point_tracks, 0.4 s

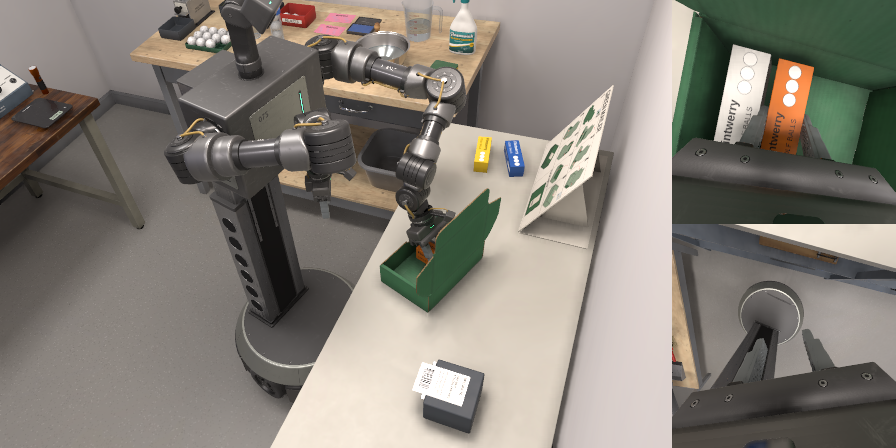R -29 -49 1652, 11 69 72, 1 72 -69, 50. L 285 89 1614, 40 81 43, -69 57 -44, 43. Base. Camera 1292, -11 -69 -72
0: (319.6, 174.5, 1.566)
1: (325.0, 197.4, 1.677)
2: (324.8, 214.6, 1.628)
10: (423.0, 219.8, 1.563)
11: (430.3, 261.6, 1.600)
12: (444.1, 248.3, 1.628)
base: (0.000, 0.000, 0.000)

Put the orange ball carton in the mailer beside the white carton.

0: (319.6, 174.5, 1.566)
1: (325.0, 197.4, 1.676)
2: (324.9, 214.6, 1.628)
10: (423.2, 220.7, 1.566)
11: (428.8, 264.0, 1.600)
12: (445.8, 247.4, 1.635)
